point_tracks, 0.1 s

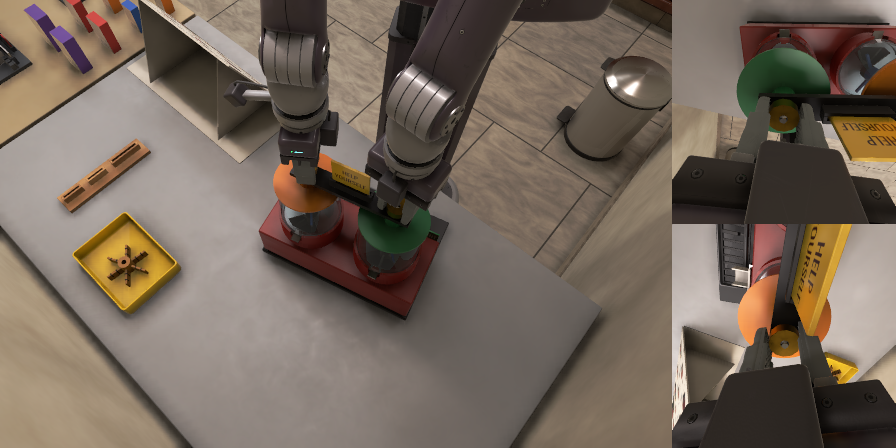R -43 -88 694, 1 43 90, -11 90 -43, 30. L 89 -26 665, -1 44 90, -80 -54 26, 30. Base. Camera 1667, 0 -43 -90
0: (300.9, 114.0, 0.586)
1: (309.0, 151.3, 0.705)
2: (304.4, 179.3, 0.684)
10: (409.1, 158.2, 0.557)
11: (382.3, 195.6, 0.671)
12: (411.1, 214.1, 0.658)
base: (0.000, 0.000, 0.000)

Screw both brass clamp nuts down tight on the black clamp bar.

0: (300.4, 114.9, 0.585)
1: (313.7, 155.8, 0.701)
2: (298.4, 175.4, 0.687)
10: (409.7, 158.2, 0.556)
11: (390.1, 193.4, 0.672)
12: (404.2, 215.9, 0.657)
